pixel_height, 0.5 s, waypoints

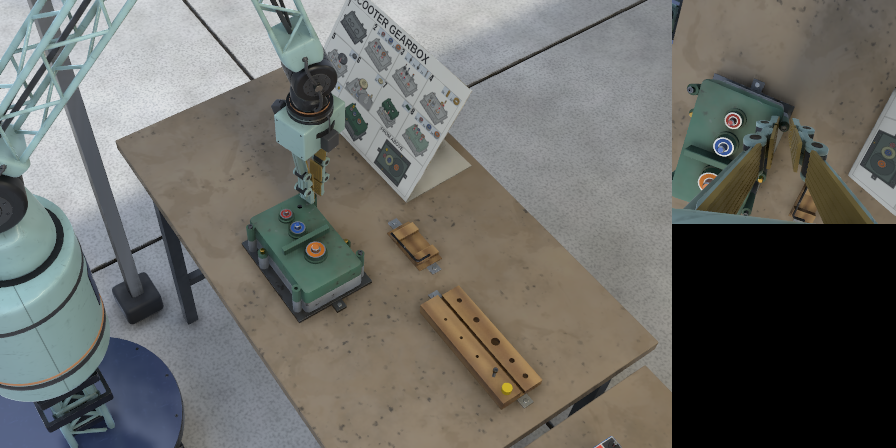R -49 1437 1183, 0 100 0, 66 0 75, 18. Camera 1547, 0 80 60, 100 0 0

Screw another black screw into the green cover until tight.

R311187110500405500500
